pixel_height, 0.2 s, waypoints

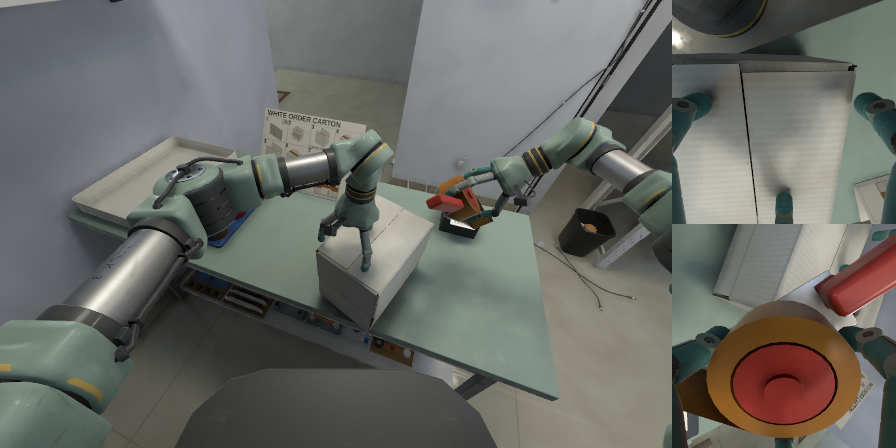R 312 436 510, -69 71 13, -53 -62 58, 99, tips 0 -57 146, 49 29 147, -50 29 147. L 37 492 413, -6 100 2, -98 -7 16, 130, tips 0 73 147, 63 -37 146, -63 -36 147. Base. Head 0 46. Camera 711, 0 72 69, 100 0 0

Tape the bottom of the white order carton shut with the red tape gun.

R453177312496523532485t500537492i453472485m547473485 L350243211501500503501i501500501m499501499 B500500500 E501500
